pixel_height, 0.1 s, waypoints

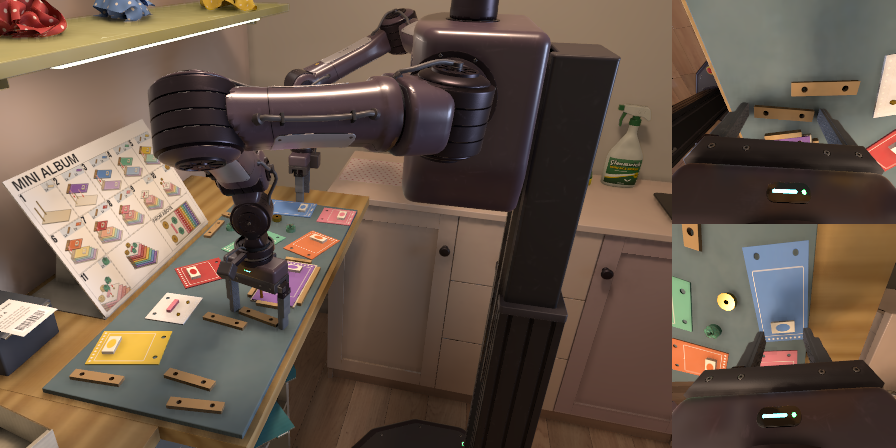R -79 554 1264, 0 100 0, 18 0 98, 54. L -135 591 782, 0 100 0, -88 0 47, 100. Base. Camera 615, 1 46 89, 100 -2 0

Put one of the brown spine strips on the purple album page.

R302192061 L257312024500499500501 B500500500
